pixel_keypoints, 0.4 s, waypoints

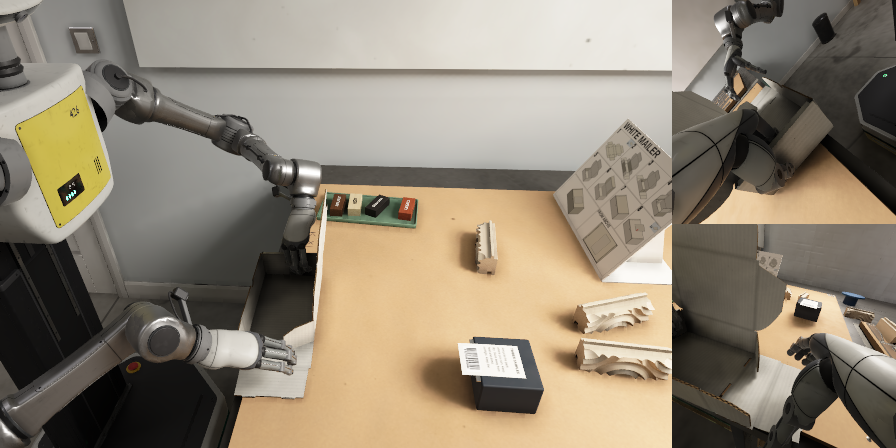R -162 263 938, 9 51 86, 100 -3 -9, 104, tips 8 -19 130, 25 125 126, 6 126 126, -11 125 125. L -93 108 1223, 14 84 52, 26 -54 80, 3, tips 18 -43 132, 23 -64 135, 6 -61 135, -11 -58 130. Base. Camera 805, -2 -83 -56

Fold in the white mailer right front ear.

R398669513385696512445696511t499496496i500497503m500496504r500498501 L452507506461563503460568508t504469484i499520492m500510495r499505498 B500500500
